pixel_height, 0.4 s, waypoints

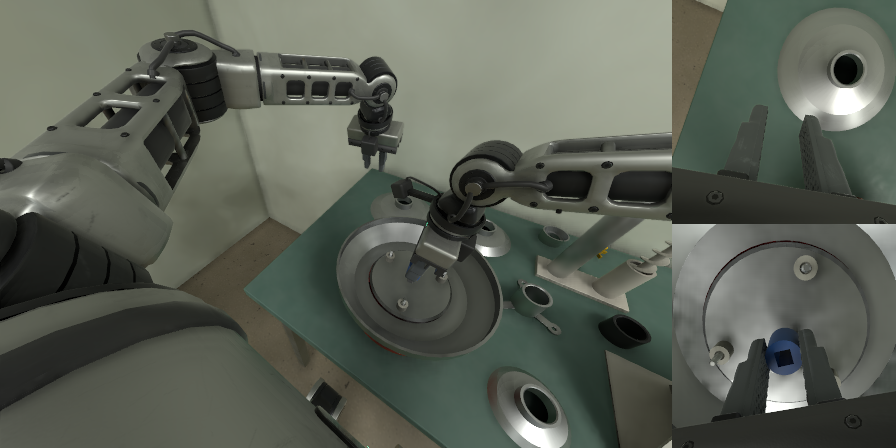R 146 347 234, -12 99 6, 50 1 87, 24. L 99 299 516, 15 94 31, 91 0 -42, 27. Base. Head 35 45. Camera 488, 0 71 71, 100 0 0

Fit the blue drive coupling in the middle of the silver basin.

R411274118500500500476 L374163190 B500500500
